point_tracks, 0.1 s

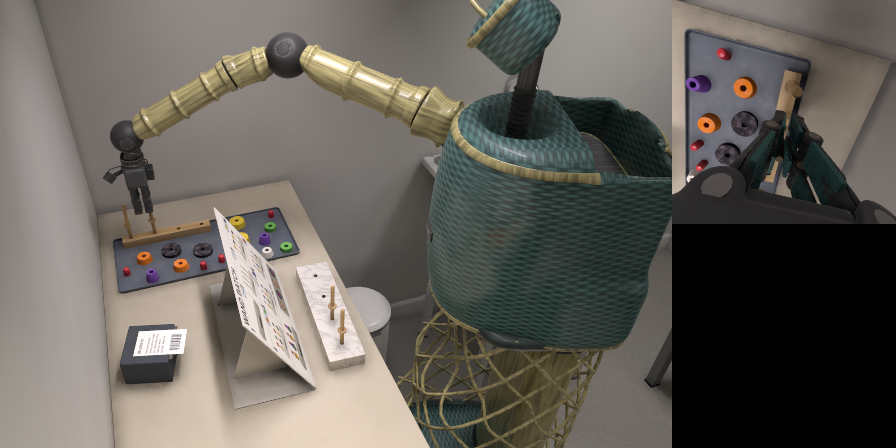R -561 -51 1760, -1 79 61, -28 -59 75, 8. Base. Camera 2058, 1 -79 -61
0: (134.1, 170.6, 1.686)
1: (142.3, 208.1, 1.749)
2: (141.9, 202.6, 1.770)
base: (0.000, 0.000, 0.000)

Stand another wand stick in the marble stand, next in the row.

0: (133.7, 169.0, 1.682)
1: (141.9, 205.9, 1.749)
2: (141.6, 202.0, 1.764)
